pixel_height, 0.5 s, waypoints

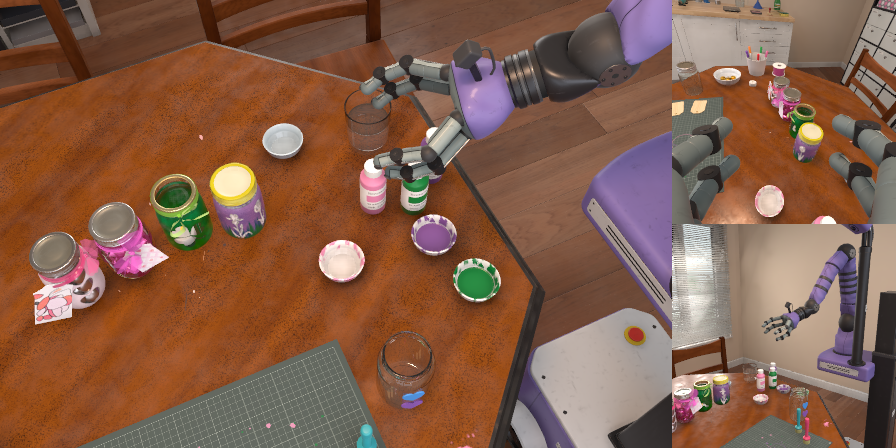R 30 612 505, -92 40 -6, -12 -14 98, 83, tips 18 -50 147, 18 48 147, -18 48 147, -18 -48 147. Camera 948, -4 85 52, 100 4 0

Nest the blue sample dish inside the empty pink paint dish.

R338109265490540489501t500500500i500501500m500501500r500499500
